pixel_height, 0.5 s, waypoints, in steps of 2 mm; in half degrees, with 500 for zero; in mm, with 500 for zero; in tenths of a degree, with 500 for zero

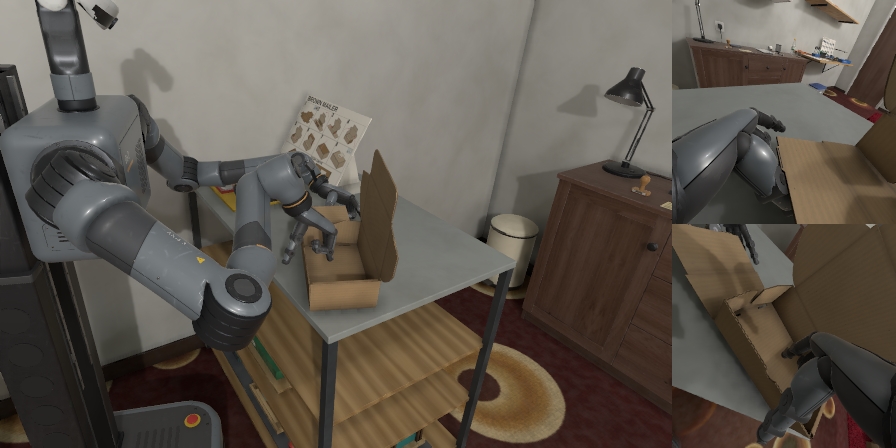R -31 540 869, -11 98 -17, 90 17 41, 69, tips 17 -13 122, 29 101 125, 6 44 75, -13 40 67. L 55 600 1170, 15 67 -73, -97 -2 -22, 71, tips 17 13 121, 29 -106 123, 6 -44 75, -13 -41 67. Base. Camera 1447, 2 46 89, 100 -5 0

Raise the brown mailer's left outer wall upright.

R310260449500500500501t500500500i500503499m500500500r500500500 L344222424t500499500i500499500m500500500r500500500 B500500500
